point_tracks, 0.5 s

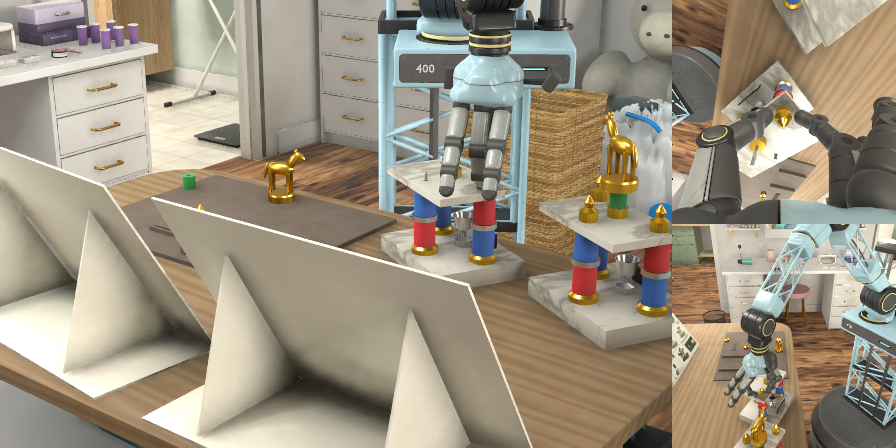R 222 -79 1654, 2 94 33, -34 32 -89, 28, tips 0 -27 176, 30 117 163, 0 24 178, -30 117 163. Camera 659, -2 -94 -34
0: (487.4, 89.8, 1.614)
1: (488.5, 165.2, 1.675)
2: (481.5, 174.2, 1.633)
3: (0.000, -0.027, 0.176)
4: (0.030, 0.117, 0.163)
5: (0.000, 0.024, 0.178)
6: (-0.030, 0.117, 0.163)

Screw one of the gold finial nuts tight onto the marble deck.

0: (487.0, 89.7, 1.614)
1: (482.9, 166.9, 1.667)
2: (486.6, 172.2, 1.641)
3: (0.000, -0.019, 0.174)
4: (0.030, 0.121, 0.160)
5: (0.000, 0.012, 0.174)
6: (-0.030, 0.120, 0.160)
